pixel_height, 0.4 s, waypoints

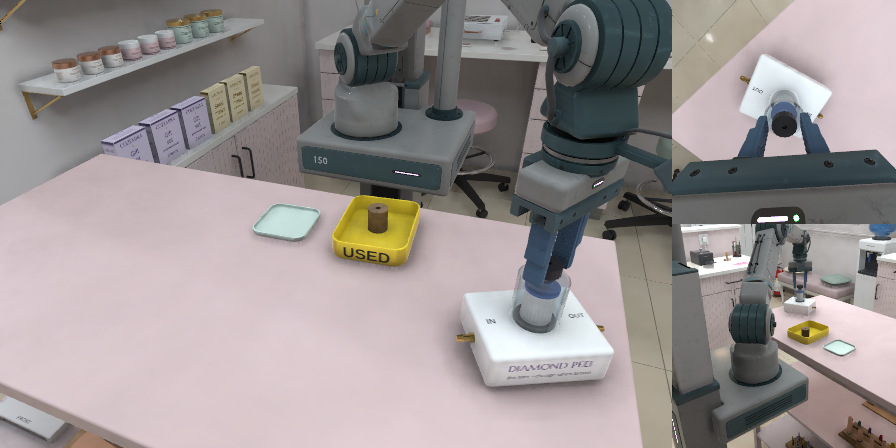R 215 313 397, 0 100 0, -82 0 -58, 39. Base. Camera 445, -2 54 84, 100 4 0

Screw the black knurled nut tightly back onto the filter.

R547263131500412500500 B500500500
